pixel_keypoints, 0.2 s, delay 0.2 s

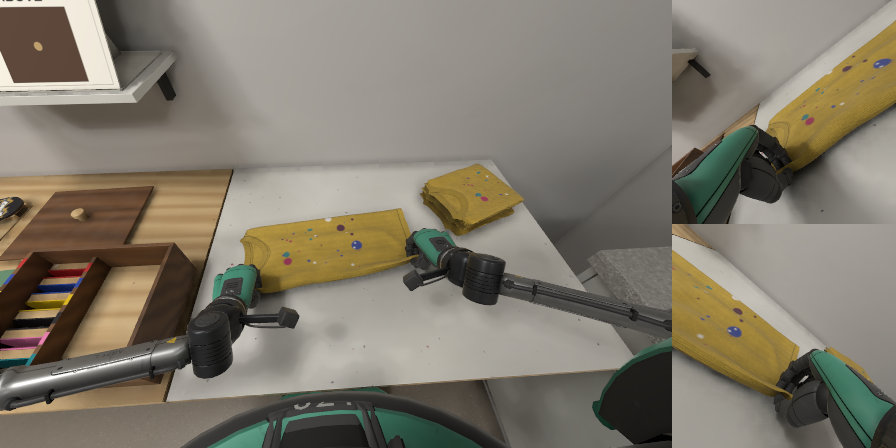R 186 82 611, -5 45 89, -16 -88 44, 5, tips 16 39 122, 21 59 124, 4 61 124, -12 58 122, -28 60 109. L -176 148 559, -4 43 90, 17 89 -42, 1, tips 16 -43 121, 21 -59 124, 4 -60 123, -12 -59 122, -28 -61 110. Base. Head -5 48. Camera 1372, 0 -63 -78

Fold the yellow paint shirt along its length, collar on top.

R595520504577560500573541505t499497501i500501501m500499499r500499500l501499500 L404579505420609501420590506t500504502i500501500m500500501r500504500l500503500 B500500500
